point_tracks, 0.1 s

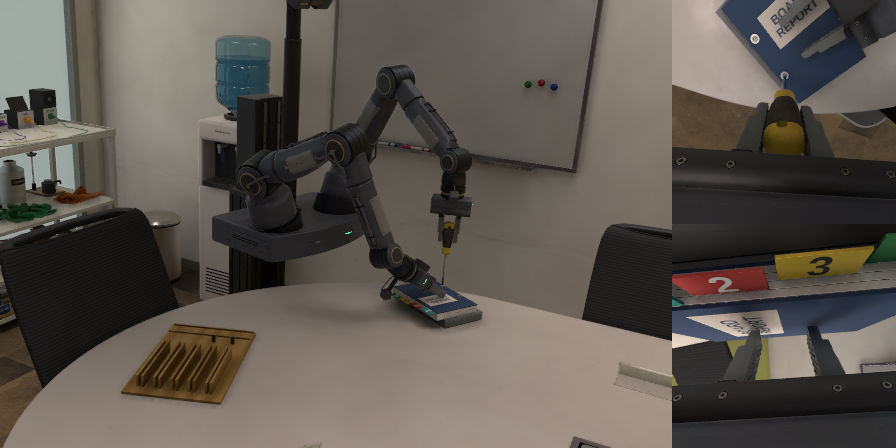R 279 186 2012, 66 46 59, -52 -29 80, 46. L 318 39 2032, -5 95 30, -98 -12 19, 31. Base. Camera 836, 5 -95 -30
0: (408.5, 271.2, 1.941)
1: (441.5, 293.4, 1.986)
2: (426.6, 284.9, 2.039)
10: (451.2, 196.1, 1.996)
11: (437.8, 235.6, 2.037)
12: (455.8, 237.8, 2.027)
base: (0.000, 0.000, 0.000)

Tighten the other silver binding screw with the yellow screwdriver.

0: (408.5, 272.2, 1.942)
1: (441.4, 294.6, 1.987)
2: (426.5, 286.1, 2.040)
10: (450.6, 197.2, 1.998)
11: (443.4, 237.1, 2.039)
12: (449.7, 238.7, 2.028)
